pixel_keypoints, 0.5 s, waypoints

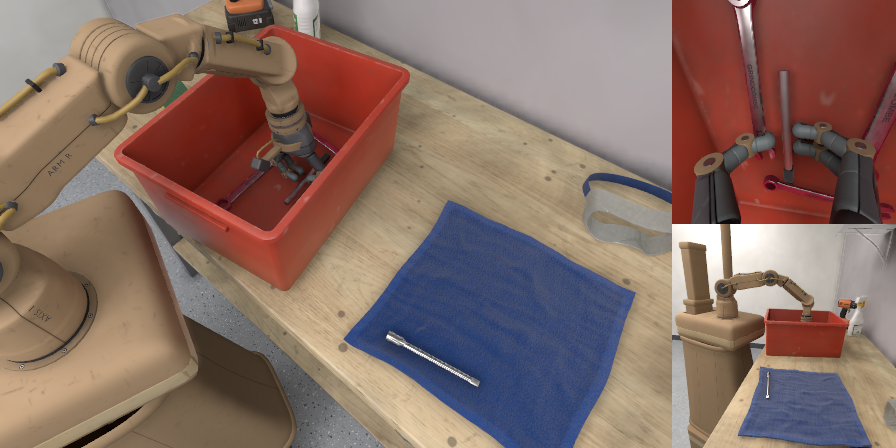R -55 -79 755, 16 63 76, -83 -34 45, 15, tips 0 -15 108, 10 14 109, -10 14 109. Camera 1448, -2 -56 -83

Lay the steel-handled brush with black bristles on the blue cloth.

R453361513475442513462436510t500502500i500498500m500498500
